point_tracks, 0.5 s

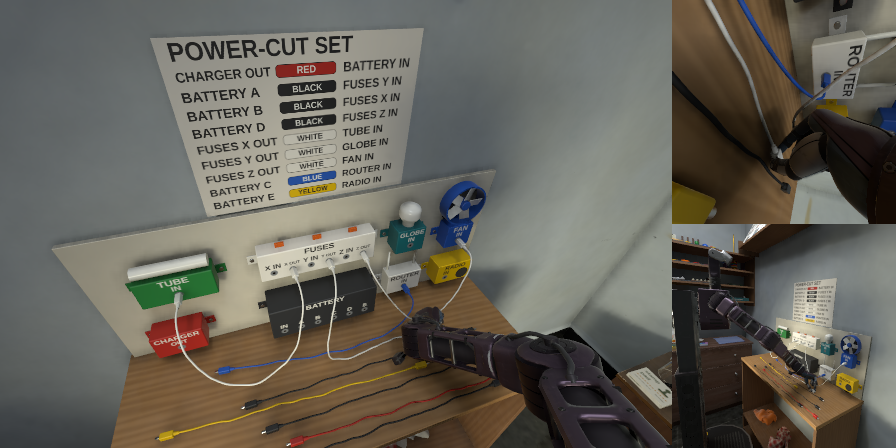R 260 280 790, 64 56 52, -10 -61 78, 3, tips 13 29 105, 13 51 105, 5 37 62, -8 34 55, -18 33 50. Base. Head -8 38. Camera 1518, 0 -79 -61
0: (411.8, 312.1, 0.728)
1: (437.0, 335.0, 0.781)
2: (433.9, 327.2, 0.799)
3: (0.013, 0.029, 0.105)
4: (0.013, 0.051, 0.105)
5: (0.005, 0.037, 0.062)
6: (-0.008, 0.034, 0.055)
7: (-0.018, 0.033, 0.050)
base: (0.000, 0.000, 0.000)
head: (-0.136, 0.656)

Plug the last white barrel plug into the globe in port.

0: (418.3, 313.3, 0.685)
1: (446.0, 333.6, 0.742)
2: (441.9, 326.8, 0.758)
3: (0.014, 0.042, 0.100)
4: (0.015, 0.038, 0.101)
5: (0.005, 0.037, 0.058)
6: (-0.008, 0.034, 0.052)
7: (-0.017, 0.034, 0.047)
